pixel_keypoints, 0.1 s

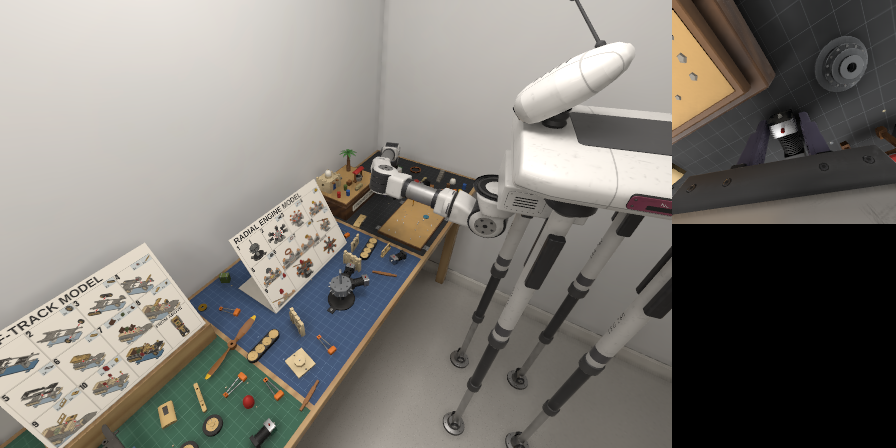R 256 -157 1626, 4 76 65, 80 -41 44, 42. Base. Camera 965, -3 -76 -65

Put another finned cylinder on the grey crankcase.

R553419500547453502555448498 B500500500
